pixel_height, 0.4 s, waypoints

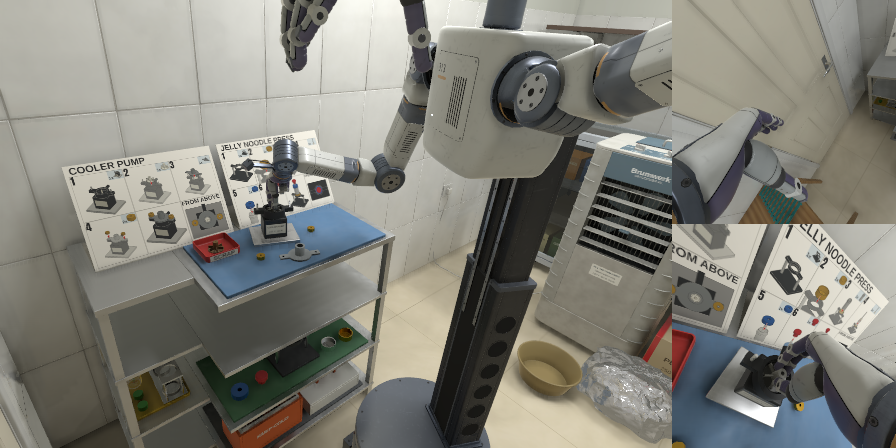R -166 545 1147, 0 100 0, -32 0 95, 7, tips 14 36 124, 24 58 125, 7 58 125, -10 43 56, -22 42 51. L 25 30 377, 0 100 0, 98 0 22, 96, tips 15 12 123, 21 -106 124, 4 -106 125, -13 -107 122, -28 -104 102. Camera 676, 3 47 88, 100 -6 0

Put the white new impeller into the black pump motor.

R273203130500500500512t500493500i500507500m500508500r500499502l500499501 L361055646
